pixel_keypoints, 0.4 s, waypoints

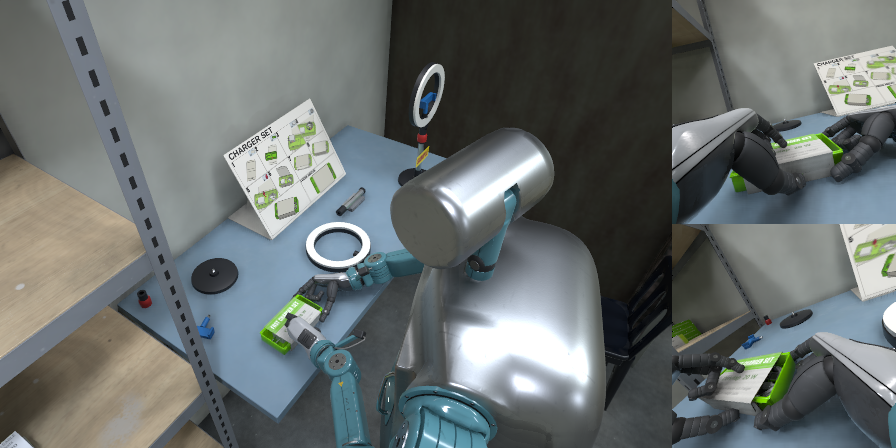R -74 229 1285, -53 79 -30, -81 -38 44, 59, tips 16 -2 125, 16 99 126, 6 45 63. L -90 259 1222, -14 7 99, 82 57 8, 30, tips 15 -16 125, 15 -79 125, 7 -43 74. Base. Camera 1037, -1 -74 -67

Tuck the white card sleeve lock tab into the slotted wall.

R495571500481634502462618497t498509501i501486502m500500500 L468664505472661505456645505t498501500i500501500m500500500 B500500500
